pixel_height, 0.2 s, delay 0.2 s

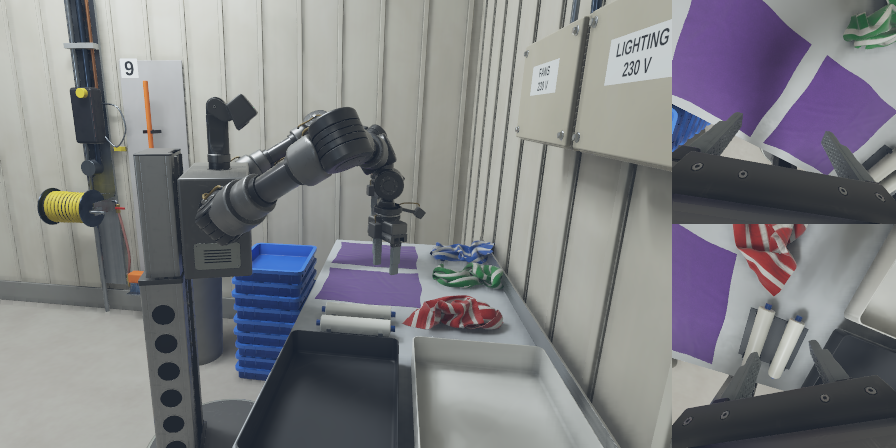R 130 372 1028, 0 100 0, 44 0 -90, 67. L 159 359 1504, 0 100 0, 19 0 -98, 110. Base. Camera 558, 0 25 97, 100 -1 0

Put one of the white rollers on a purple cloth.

R381266177500472500500 L378215199
